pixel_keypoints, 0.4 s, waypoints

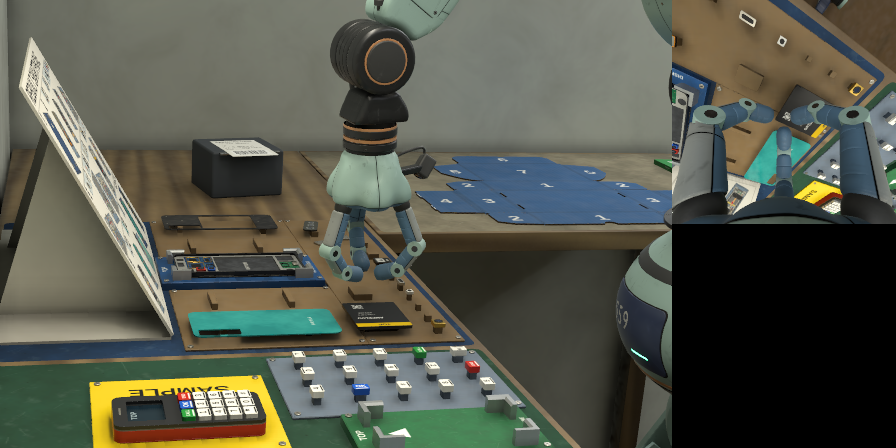R 35 60 1274, -2 95 31, 21 30 -93, 20, tips 0 -21 133, 15 8 133, -14 8 133. Base. Camera 435, 6 -96 -26

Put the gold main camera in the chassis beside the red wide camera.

R601447467589598462597612468t500504499i497498498m503498498
